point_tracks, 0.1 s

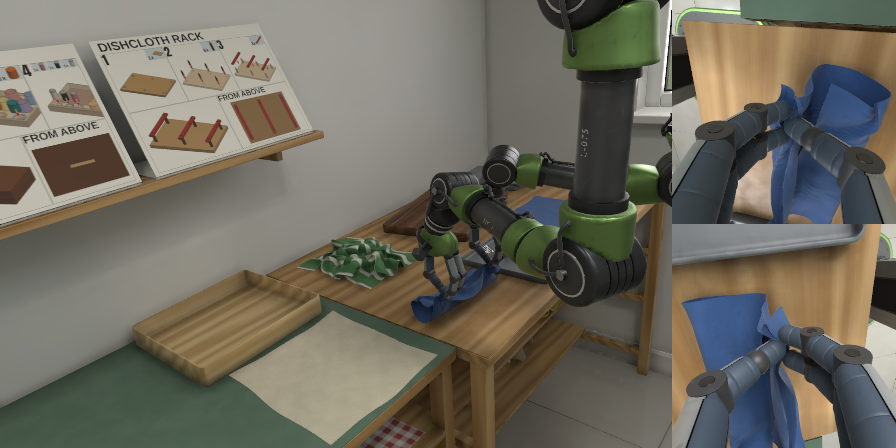R 370 85 1249, 25 94 21, 66 0 -75, 0, tips 0 -7 145, 12 4 147, -12 5 147. L 243 145 1137, 25 95 21, -65 0 76, 0, tips 0 9 145, 12 -4 147, -12 -2 146. Base. Camera 635, -12 -93 -35
0: (481.4, 210.7, 1.224)
1: (487.3, 258.5, 1.257)
2: (494.7, 258.9, 1.242)
3: (0.000, -0.007, 0.145)
4: (0.012, 0.004, 0.147)
5: (-0.012, 0.005, 0.147)
10: (435.7, 238.0, 1.112)
11: (443.5, 289.8, 1.145)
12: (451.0, 290.6, 1.130)
13: (0.000, 0.009, 0.145)
14: (0.012, -0.004, 0.147)
15: (-0.012, -0.002, 0.146)
base: (0.000, 0.000, 0.000)

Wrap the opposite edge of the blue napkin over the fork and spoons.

0: (472.9, 207.6, 1.238)
1: (481.6, 255.3, 1.266)
2: (488.8, 255.2, 1.250)
3: (0.000, 0.015, 0.133)
4: (0.012, -0.014, 0.138)
5: (-0.012, -0.012, 0.137)
10: (427.0, 233.7, 1.126)
11: (437.4, 285.4, 1.154)
12: (444.7, 285.7, 1.139)
13: (0.000, -0.012, 0.134)
14: (0.012, 0.013, 0.139)
15: (-0.012, 0.012, 0.138)
